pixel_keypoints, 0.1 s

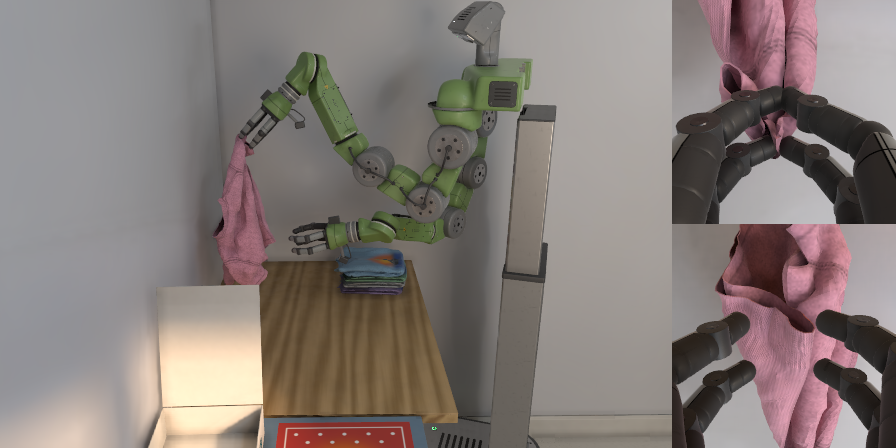R -111 47 1801, -97 15 18, -12 33 -93, 41, tips 18 -29 147, 18 28 147, -18 28 147, -18 -28 147. L -236 -229 1695, -68 73 12, -1 15 -99, 0, tips 19 3 147, 18 -6 148, -18 -11 145, -18 4 146. Base. Camera 910, -1 -94 -33

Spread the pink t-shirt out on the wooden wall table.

R496510494457513493453523498t500501500i500500500m500500500r500500499 L442322500t500473483i500541470m500535478r500466475 B500500500
